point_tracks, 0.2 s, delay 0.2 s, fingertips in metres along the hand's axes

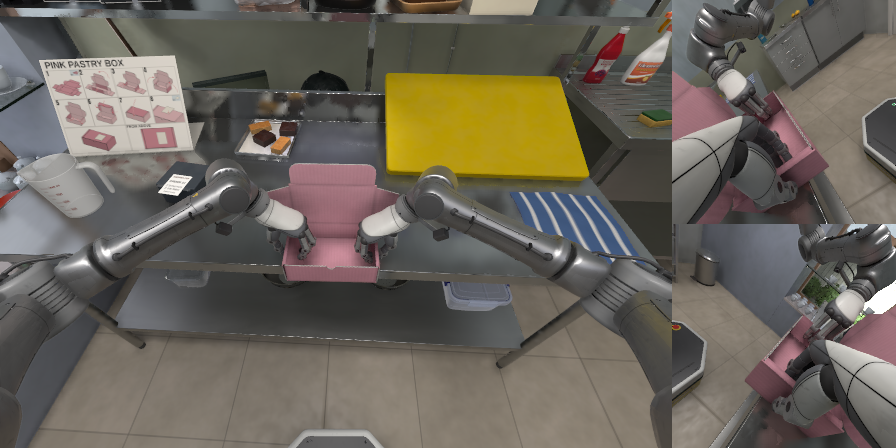R 94 79 724, 1 65 76, -100 7 -5, 3, tips 17 39 134, 24 60 134, 7 58 134, -11 47 59. L -108 67 716, -2 65 76, -100 -5 1, 27, tips 15 -31 134, 26 -73 135, 7 -74 135, -11 -43 72. Base. Head 0 49. Camera 1476, 0 -66 -75
0: (378.2, 223.9, 0.633)
1: (377.7, 254.9, 0.725)
2: (368.4, 255.6, 0.724)
3 thumb: (0.017, 0.039, 0.134)
4 index: (0.024, 0.060, 0.134)
5 middle: (0.007, 0.058, 0.134)
6 ring: (-0.011, 0.047, 0.059)
10: (285.3, 217.7, 0.625)
11: (280.9, 250.1, 0.716)
12: (300.1, 251.0, 0.716)
13 thumb: (0.015, -0.031, 0.134)
14 index: (0.026, -0.073, 0.135)
15 middle: (0.007, -0.074, 0.135)
16 ring: (-0.011, -0.043, 0.072)
base: (0.000, 0.000, 0.000)
head: (0.001, 0.850)

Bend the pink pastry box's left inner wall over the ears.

0: (378.6, 225.3, 0.638)
1: (377.2, 256.7, 0.729)
2: (369.2, 257.2, 0.727)
3 thumb: (0.025, 0.073, 0.117)
4 index: (0.023, 0.046, 0.128)
5 middle: (0.006, 0.047, 0.127)
6 ring: (-0.011, 0.046, 0.061)
10: (284.8, 219.1, 0.633)
11: (284.3, 250.8, 0.724)
12: (294.6, 252.0, 0.723)
13 thumb: (0.017, -0.049, 0.129)
14 index: (0.024, -0.064, 0.133)
15 middle: (0.006, -0.066, 0.132)
16 ring: (-0.011, -0.043, 0.069)
head: (0.004, 0.850)
